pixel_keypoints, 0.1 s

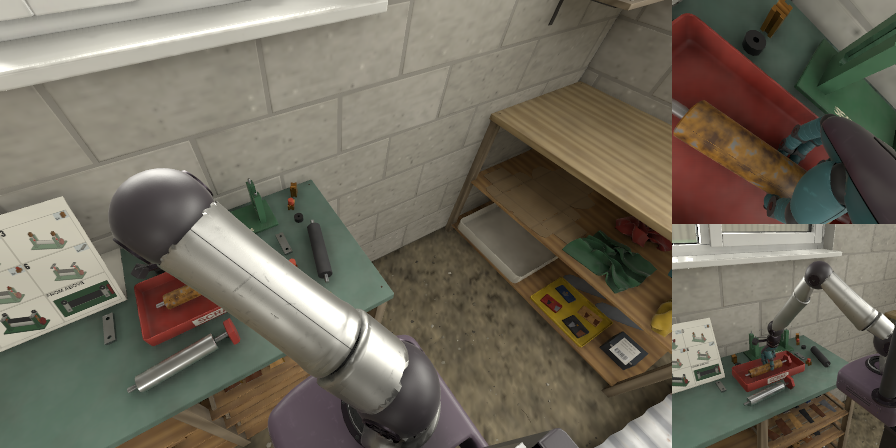R -340 160 858, 19 79 58, -43 -46 77, 33, tips 15 24 124, 23 71 125, 6 71 125, -11 43 56, -22 42 51. Base. Camera 803, 0 -63 -78

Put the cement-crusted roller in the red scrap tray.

R353538501374594508372581495t503531489i498483495m500484494r500500500l501499500 B500500500
